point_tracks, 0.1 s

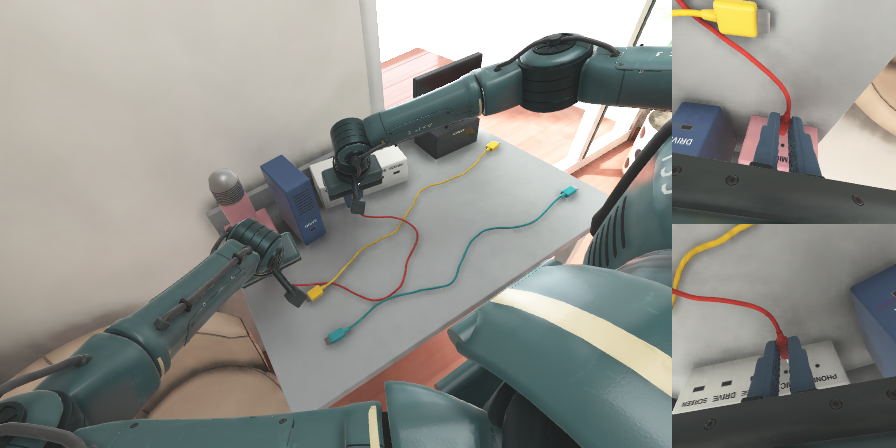R 38 -54 742, 6 40 91, -94 33 -8, 11. L -125 89 657, -6 28 96, -88 44 -18, 11. Base. Camera 561, -18 -66 -73
0: (350.9, 169.7, 0.633)
1: (358.5, 196.8, 0.744)
2: (345.5, 201.3, 0.741)
10: (262.9, 256.6, 0.542)
11: (264.6, 271.5, 0.654)
12: (279.0, 264.3, 0.660)
base: (0.000, 0.000, 0.000)

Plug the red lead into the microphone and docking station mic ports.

0: (351.2, 169.7, 0.633)
1: (356.4, 197.6, 0.743)
2: (348.0, 200.5, 0.742)
10: (263.0, 256.6, 0.542)
11: (267.3, 270.2, 0.655)
12: (276.6, 265.5, 0.659)
